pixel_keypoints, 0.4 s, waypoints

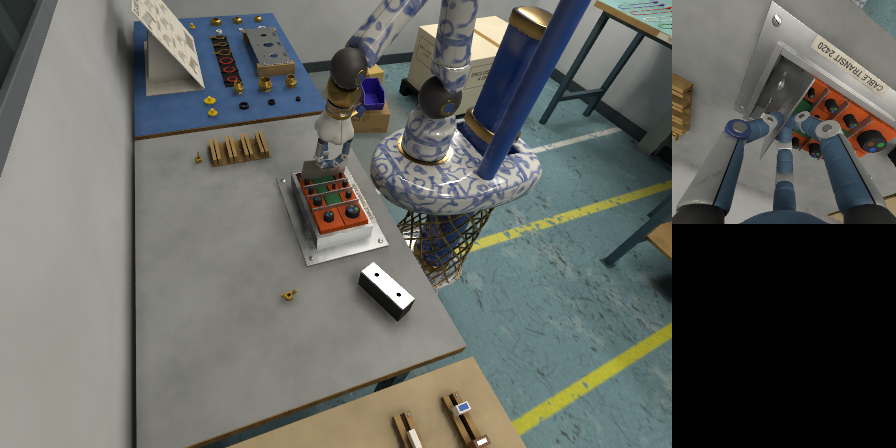R -24 -155 900, -20 60 78, 32 79 -52, 0, tips 0 -9 147, 6 4 146, -5 5 146. Base. Camera 705, 7 -64 -77

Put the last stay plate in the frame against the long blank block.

R491357507485407512489418507t500515492i485490490m515490489 B500500500
